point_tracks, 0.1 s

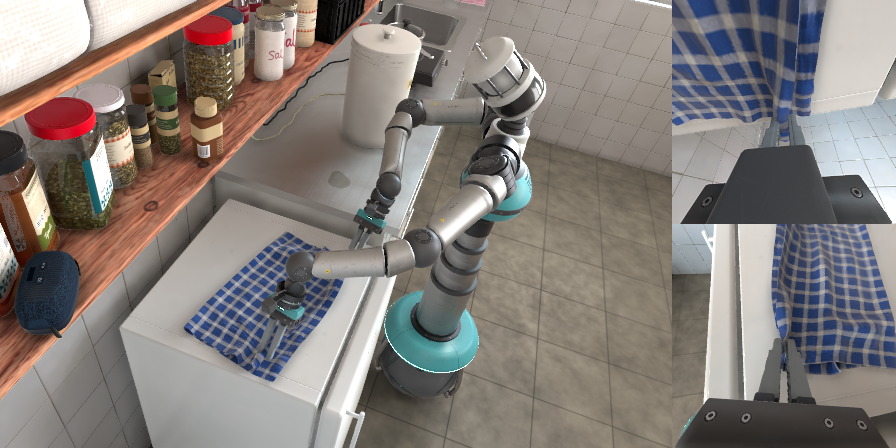R 40 97 1431, -46 88 10, -83 -47 29, 7. L -161 295 1179, -37 88 29, 85 45 -26, 11. Camera 1926, 12 -73 -67
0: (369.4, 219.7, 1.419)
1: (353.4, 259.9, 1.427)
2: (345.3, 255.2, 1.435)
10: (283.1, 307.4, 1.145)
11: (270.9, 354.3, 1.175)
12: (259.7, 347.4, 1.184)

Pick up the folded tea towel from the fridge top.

0: (369.4, 219.8, 1.419)
1: (353.6, 260.1, 1.427)
2: (345.1, 255.2, 1.435)
10: (283.6, 309.3, 1.149)
11: (271.2, 355.5, 1.181)
12: (261.8, 349.8, 1.188)
